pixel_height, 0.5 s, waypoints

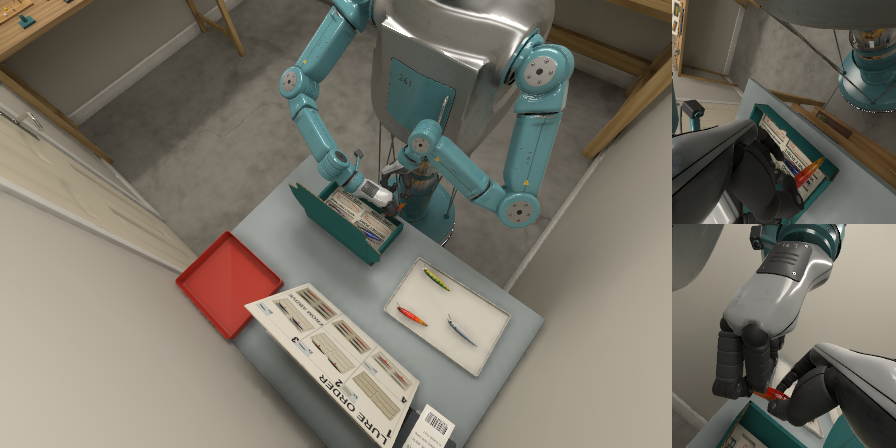R 68 878 419, 36 92 -16, 71 -38 -59, 4, tips 15 32 124, 16 59 126, 7 45 66. L 87 861 456, 3 81 -58, 72 -43 -55, 15, tips 17 -26 106, 17 -67 108, 7 -44 74. Base. Camera 1005, -10 91 40, 99 11 0

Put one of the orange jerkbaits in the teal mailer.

R378209125515537495496t500507498i501492498m500500500 L405177242528482495499t500499500i500501500m500500499
